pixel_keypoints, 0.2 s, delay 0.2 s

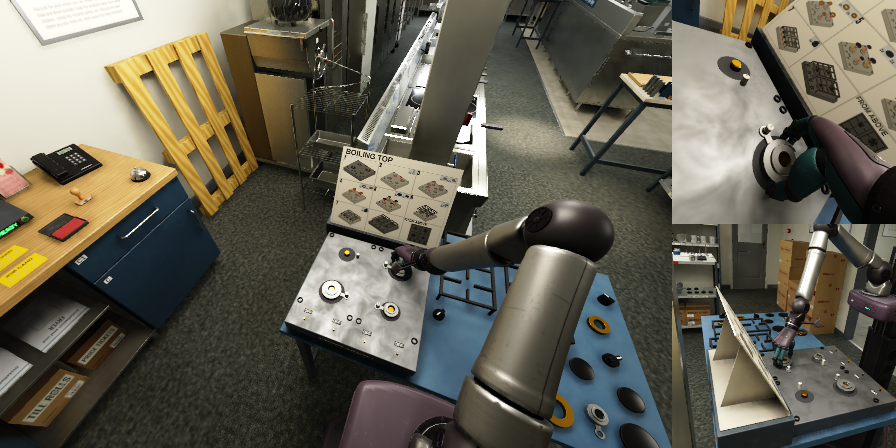R 234 161 939, 0 66 75, -27 -72 64, 64, tips 15 6 125, 24 85 126, 6 86 125, -10 43 55, -22 42 50. Base. Camera 886, 0 -66 -75

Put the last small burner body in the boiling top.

R578535464577584461564548474t500493500i500509500m500509500r500497505l500498505 B500500500
